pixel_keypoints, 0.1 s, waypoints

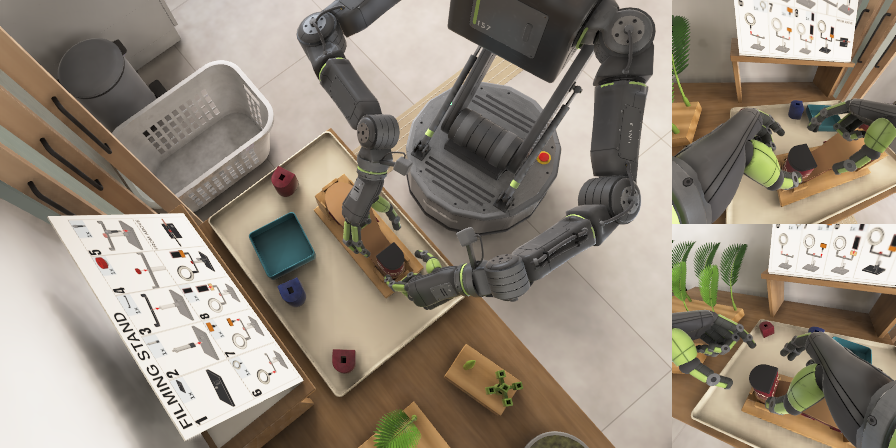R 90 28 1169, 44 68 59, -79 61 -11, 70, tips 15 5 124, 24 89 125, 6 90 125, -10 41 66, -21 39 60. L 137 87 1139, -36 -29 89, 79 -61 12, 43, tips 15 -7 125, 15 -86 125, 6 -43 74, -10 -40 66, -22 -39 59. Camera 1267, -11 -31 -94

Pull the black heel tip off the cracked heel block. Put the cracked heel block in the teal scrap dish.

R519461507561501506525542506t500500500i500499500m500500500r500499500l499500500 L595594508576547507554572507t500500500i500500500m500500500r500500500l500500500
